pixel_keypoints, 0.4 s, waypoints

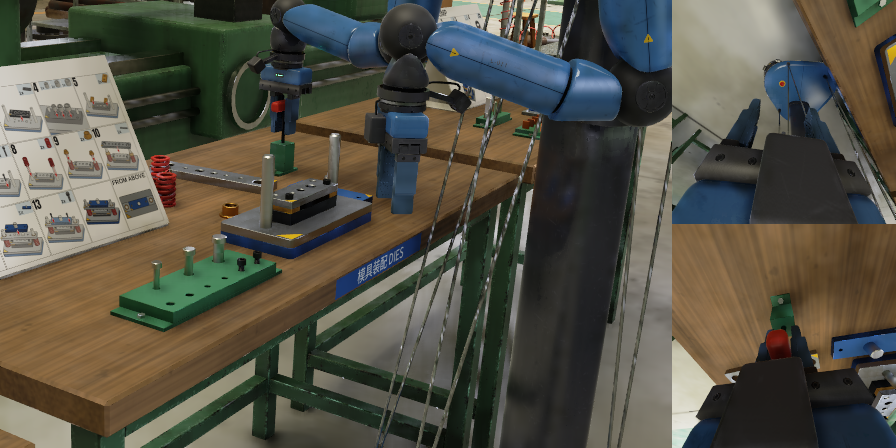R -107 -196 2023, -7 95 29, 87 20 -46, 22. L 80 -37 1371, -7 95 31, -23 -31 92, 65. Base. Camera 529, 7 -95 -30

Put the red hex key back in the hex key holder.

R450277502435361504458368501 L563330500 B500500500
